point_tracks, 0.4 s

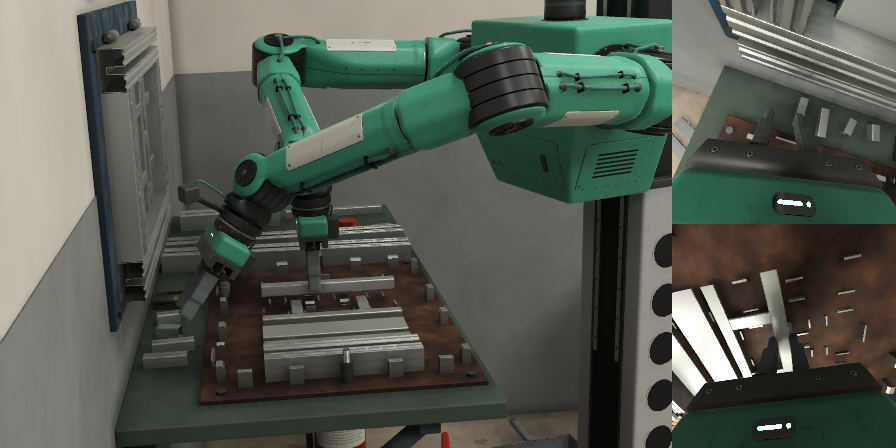R -38 97 1656, 4 96 26, -9 -26 96, 18. L -214 117 1402, -54 84 7, -26 -24 94, 31. Base. Camera 563, -4 -97 -26
0: (309.8, 212.0, 1.624)
1: (313.6, 283.8, 1.637)
2: (312.1, 276.8, 1.674)
10: (230.7, 234.1, 1.394)
11: (184.5, 298.5, 1.426)
12: (188.5, 309.7, 1.379)
base: (0.000, 0.000, 0.000)

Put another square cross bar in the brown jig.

0: (309.0, 212.3, 1.626)
1: (312.8, 283.3, 1.643)
2: (311.7, 277.8, 1.672)
10: (230.6, 234.3, 1.394)
11: (184.4, 298.8, 1.426)
12: (188.4, 310.0, 1.378)
